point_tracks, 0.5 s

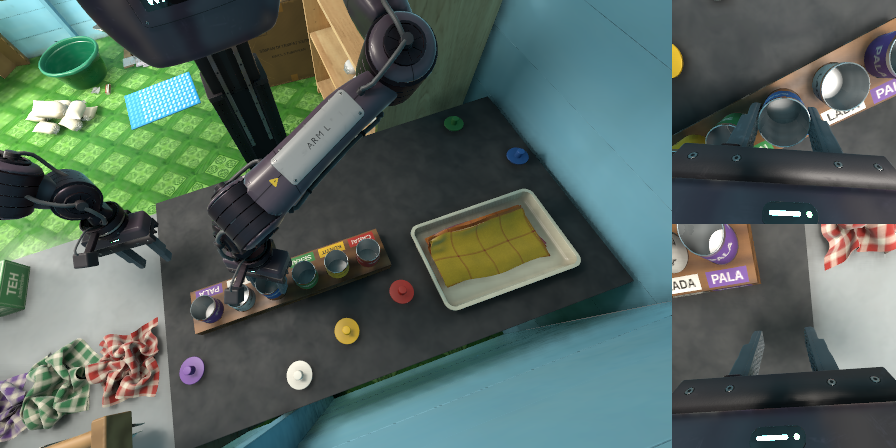R -394 74 646, 14 58 80, -96 27 -3, 47. L -140 126 631, 3 59 81, -97 -18 17, 51. Base. Camera 693, -8 -42 -91
0: (111.3, 225.4, 0.550)
1: (167.4, 253.2, 0.647)
2: (137.2, 261.8, 0.645)
10: (254.2, 254.5, 0.534)
11: (252.9, 279.4, 0.637)
12: (284.3, 286.6, 0.625)
base: (0.000, 0.000, 0.000)

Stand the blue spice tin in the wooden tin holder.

0: (111.2, 225.5, 0.550)
1: (167.4, 253.3, 0.647)
2: (137.1, 261.8, 0.645)
10: (256.6, 257.2, 0.546)
11: (257.2, 281.4, 0.649)
12: (283.7, 287.8, 0.639)
base: (0.000, 0.000, -0.001)
